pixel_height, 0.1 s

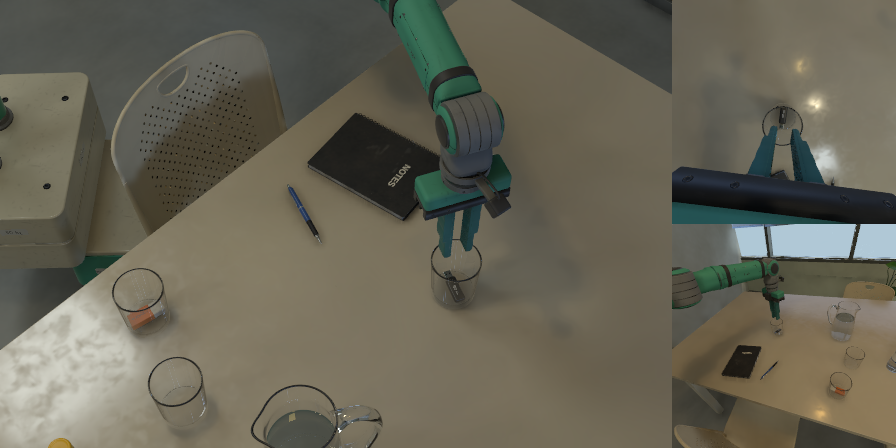R 143 1262 873, 0 100 0, -95 0 -32, 24. Camera 1396, -3 81 59, 100 3 0

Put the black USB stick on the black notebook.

R455244132500500500500
